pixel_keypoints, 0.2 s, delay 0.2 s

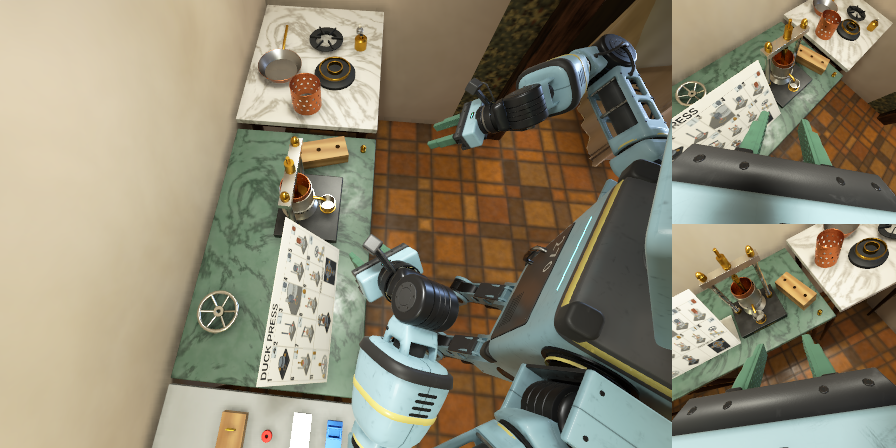R 261 -230 791, -63 5 78, 37 -86 36, 50. L 60 59 626, -32 -26 91, 88 -44 18, 42. Base. Camera 1801, 0 -37 -93

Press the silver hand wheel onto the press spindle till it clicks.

R645345500595382500602352500 L557579500541532500515553500 B460574430
